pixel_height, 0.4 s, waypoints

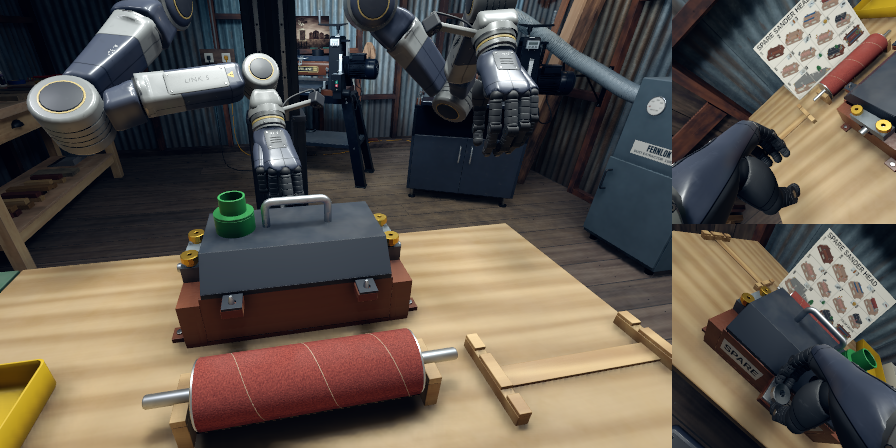R -88 287 598, 0 100 1, 35 1 -94, 24, tips 15 28 124, 24 66 125, 6 67 126, -10 41 66, -22 39 59. L 243 161 567, 0 100 0, -5 0 100, 37, tips 14 -21 124, 21 -73 125, 4 -73 125, -12 -74 122, -28 -76 109. Base. Camera 397, 0 48 88, 100 0 0

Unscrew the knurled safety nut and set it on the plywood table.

R287204109501408500483t502518495i499492498m500491497r500500496l501500496 L482141237500500500500t500500500i500500500m500500500r500500500l500500500 B500500500
